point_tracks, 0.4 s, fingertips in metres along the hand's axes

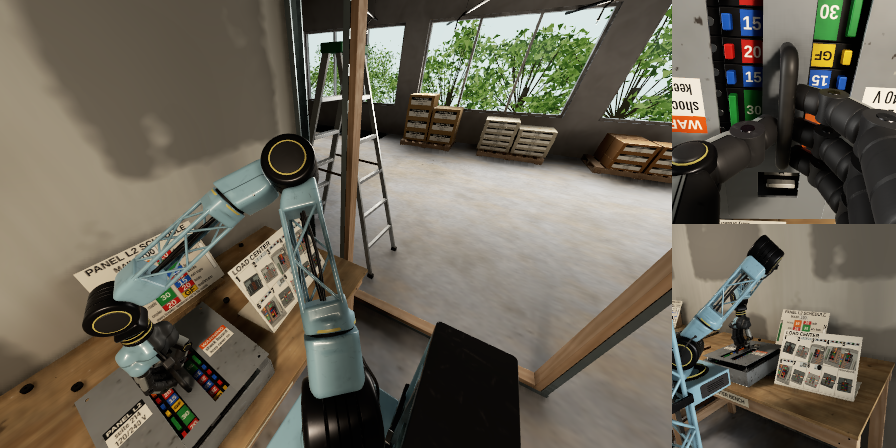R -451 398 612, 0 83 56, -53 48 -70, 4, tips 0 -15 175, 30 13 178, 0 13 177, -30 14 178. Base. Camera 836, 0 -83 -56
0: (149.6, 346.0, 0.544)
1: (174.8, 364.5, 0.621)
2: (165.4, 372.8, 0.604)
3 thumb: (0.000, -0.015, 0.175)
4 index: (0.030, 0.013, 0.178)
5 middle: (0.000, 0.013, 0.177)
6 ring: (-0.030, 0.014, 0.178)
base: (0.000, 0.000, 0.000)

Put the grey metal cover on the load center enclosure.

0: (150.9, 344.5, 0.545)
1: (173.7, 365.1, 0.618)
2: (166.0, 371.9, 0.603)
3 thumb: (0.000, 0.007, 0.164)
4 index: (0.030, 0.000, 0.172)
5 middle: (0.000, 0.000, 0.172)
6 ring: (-0.030, 0.000, 0.172)
